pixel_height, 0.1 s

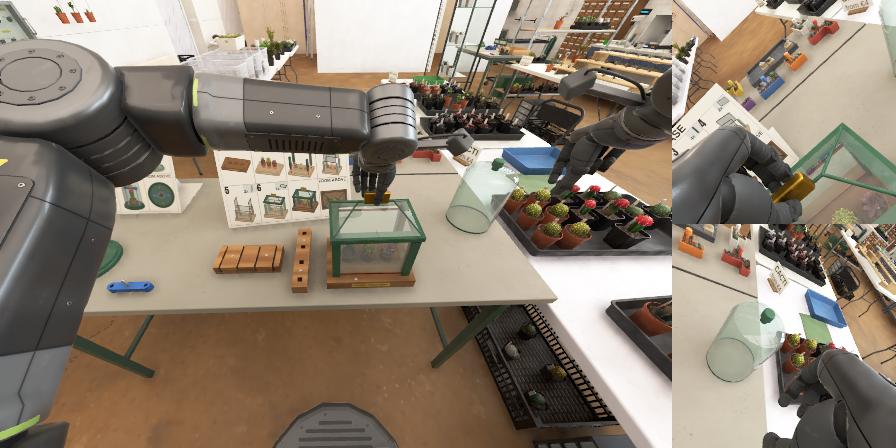R 412 236 354, 0 100 0, 47 0 88, 16, tips 15 25 124, 15 69 126, 6 43 74, -10 40 66, -22 39 60. L 90 294 392, 1 100 5, -10 5 -99, 7, tips 15 -34 125, 21 -57 126, 4 -56 125, -13 -53 122, -28 -52 109. Base. Head -1 40. Camera 536, 0 69 72, 100 0 0

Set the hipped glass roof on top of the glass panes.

R555182300500500500501t500500500i500499500m500500500r500500500l500500500 L376196239500501500493t498482493i499511496m500503499r501503498 E500500
